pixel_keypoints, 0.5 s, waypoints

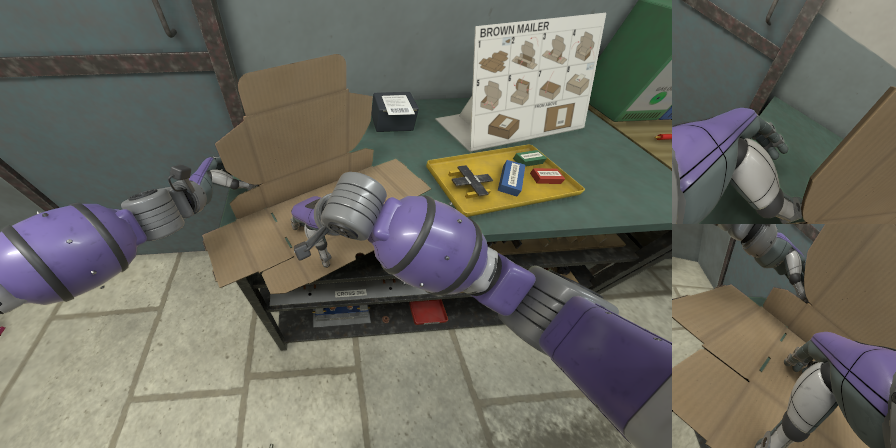R -50 37 539, -1 62 79, -58 -65 50, 96, tips 16 -9 123, 21 104 125, 4 106 126, -13 107 122. L -196 -116 600, 78 -10 62, 52 66 -54, 59, tips 15 -8 123, 21 -82 125, 4 -82 125, -12 -83 122. Base. Head -5 51. Camera 459, 0 -63 -78

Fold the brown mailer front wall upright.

R476437524502520535461481507t499497500i500501500m500500500r500500500 L299442382375463451354423436t500508501i500489500m500489500r500489500 B500500500
